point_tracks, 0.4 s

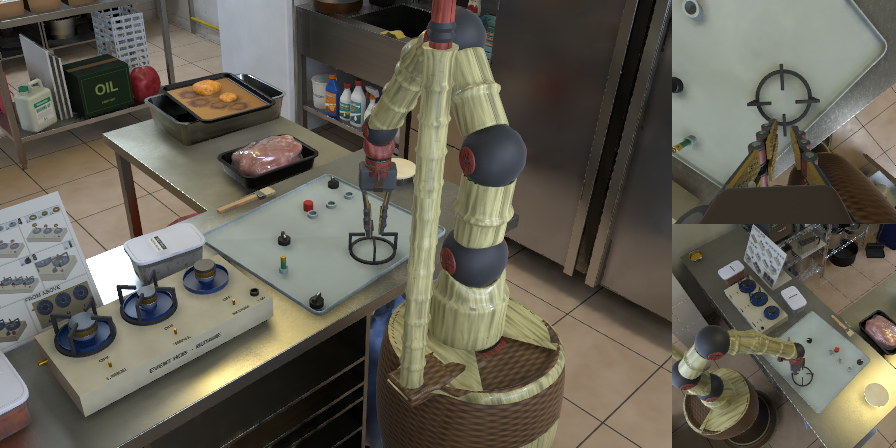R 101 7 1782, -1 85 53, 100 1 2, 20. Camera 1960, 1 -84 -54
0: (376.0, 185.2, 1.718)
1: (366.2, 225.6, 1.781)
2: (381.5, 225.7, 1.782)

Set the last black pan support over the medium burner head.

0: (375.8, 188.9, 1.724)
1: (366.4, 228.8, 1.789)
2: (381.7, 228.8, 1.789)
